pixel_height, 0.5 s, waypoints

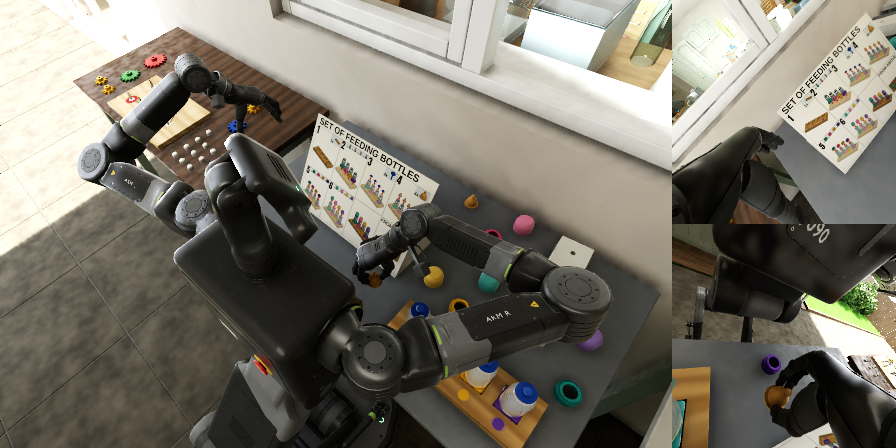R 12 862 456, 0 100 1, -100 0 -8, 23, tips 16 28 124, 24 66 125, 6 65 125, -10 41 59, -21 41 54. L -279 681 840, 1 100 0, -88 0 -47, 96, tips 15 12 123, 21 -106 124, 4 -106 125, -13 -107 122, -28 -104 102. Base. Camera 974, -8 81 58, 100 10 0

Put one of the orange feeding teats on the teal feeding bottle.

R415296192499476500485t500504499i499497499m500498499r500500500l500500500 L258125293500499499500 B500500500
